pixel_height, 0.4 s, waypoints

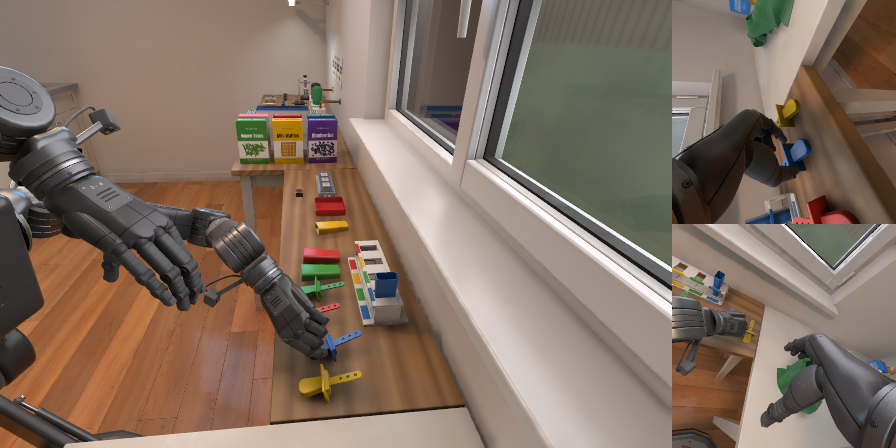R -221 277 345, 0 100 0, 98 0 -21, 96, tips 15 -12 123, 21 106 124, 4 106 125, -13 107 122, -28 104 102. L -22 501 459, 62 76 20, -30 0 95, 22, tips 15 -21 125, 15 -73 125, 6 -43 75, -10 -40 66, -21 -39 60. Camera 539, 1 49 87, 100 -2 0

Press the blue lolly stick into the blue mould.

R151280262 L321346018500500500499t500499499i500501500m500500500r500501500l500500500
